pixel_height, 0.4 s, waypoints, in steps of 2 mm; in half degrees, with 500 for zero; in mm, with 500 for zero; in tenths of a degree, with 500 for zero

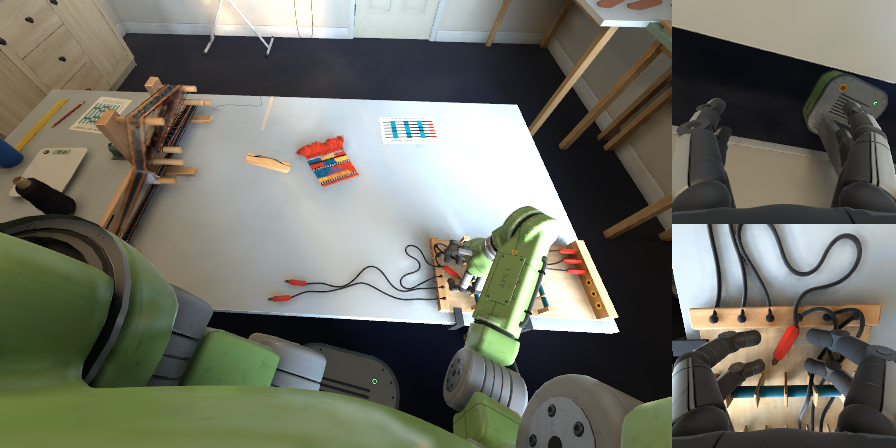R 320 709 265, -24 97 1, 5 0 100, 44, tips 18 -30 131, 18 30 131, -18 30 131, -18 -30 131. L -470 649 109, 0 100 0, 99 0 15, 126, tips 18 74 147, 18 -74 147, -18 -74 147, -18 74 147. Base. Camera 1470, 0 86 51, 100 0 0

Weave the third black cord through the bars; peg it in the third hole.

R450273376500500500487t500508500i500495500m500495500r500506500 L127328410500500500500
